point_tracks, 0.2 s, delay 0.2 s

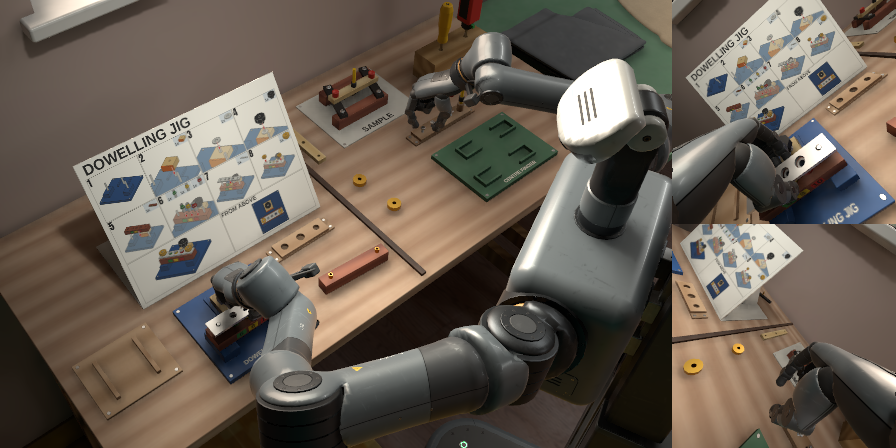R 189 -212 1628, -1 65 76, -91 -32 26, 14, tips 17 25 123, 25 67 125, 6 44 75, -13 40 67. L -160 144 1375, -1 64 77, 63 60 -49, 27, tips 17 -24 123, 25 -68 125, 6 -68 125, -13 -42 57. Base. Camera 1226, 1 -65 -76
0: (431.2, 76.2, 1.536)
1: (432.9, 123.9, 1.623)
2: (417.7, 119.3, 1.632)
3: (0.017, 0.025, 0.123)
4: (0.025, 0.067, 0.125)
5: (0.006, 0.044, 0.075)
6: (-0.013, 0.040, 0.067)
10: (238.6, 264.1, 1.282)
11: (251.9, 313.4, 1.363)
12: (236.5, 296.0, 1.386)
13: (0.017, -0.024, 0.123)
14: (0.025, -0.068, 0.125)
15: (0.006, -0.068, 0.125)
16: (-0.013, -0.042, 0.057)
base: (0.000, 0.000, 0.000)

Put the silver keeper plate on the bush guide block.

0: (431.3, 76.2, 1.536)
1: (432.9, 123.9, 1.623)
2: (417.8, 119.3, 1.632)
4: (0.026, 0.067, 0.125)
5: (0.006, 0.044, 0.074)
6: (-0.013, 0.040, 0.066)
10: (239.1, 267.6, 1.290)
11: (249.8, 313.7, 1.374)
12: (239.3, 301.7, 1.390)
13: (0.018, -0.037, 0.121)
14: (0.024, -0.062, 0.124)
15: (0.006, -0.061, 0.122)
16: (-0.013, -0.041, 0.057)
